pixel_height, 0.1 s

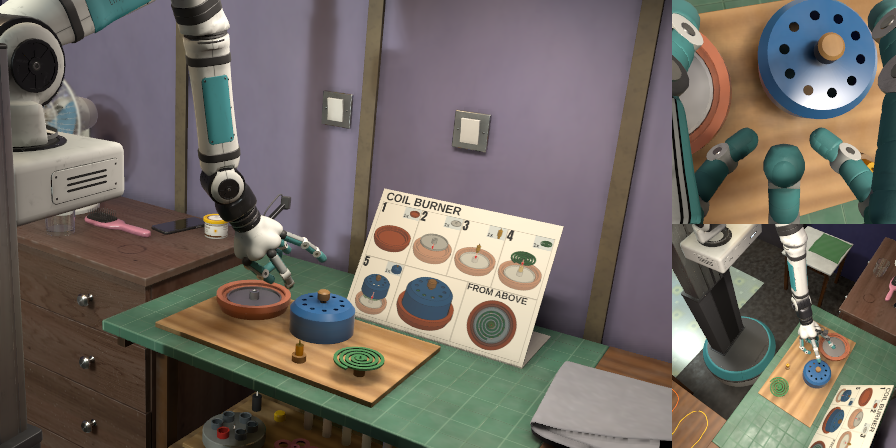R -73 559 1459, 45 84 31, -3 37 -93, 77, tips 0 -90 147, 86 -28 147, 17 23 147, 13 -17 93, -27 -9 146. Camera 693, 2 29 96, 100 -7 0

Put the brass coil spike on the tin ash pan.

R284280137507515493499t500500500i500500500m500500500r500500500l500500501
